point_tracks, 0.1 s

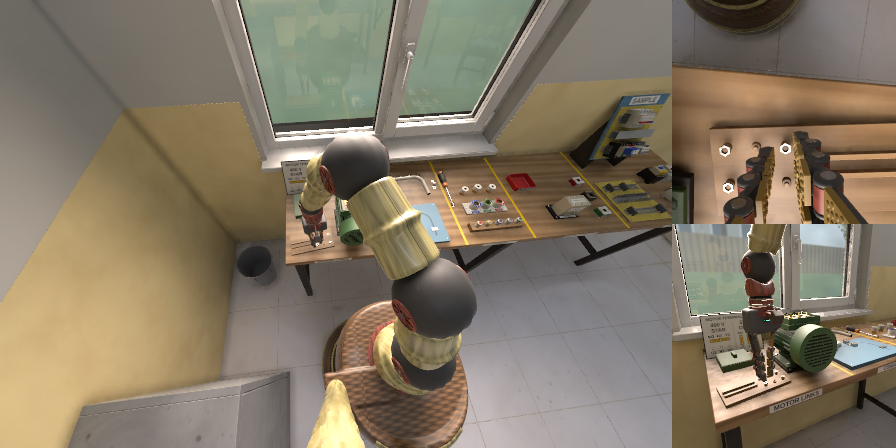R -84 75 997, 0 52 85, -97 21 -13, 17. Camera 950, 0 -52 -86
0: (314.0, 226.1, 0.894)
1: (320.2, 238.9, 0.999)
2: (312.1, 240.7, 0.994)

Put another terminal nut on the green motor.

0: (314.1, 226.4, 0.897)
1: (320.2, 239.2, 1.001)
2: (312.2, 240.9, 0.997)
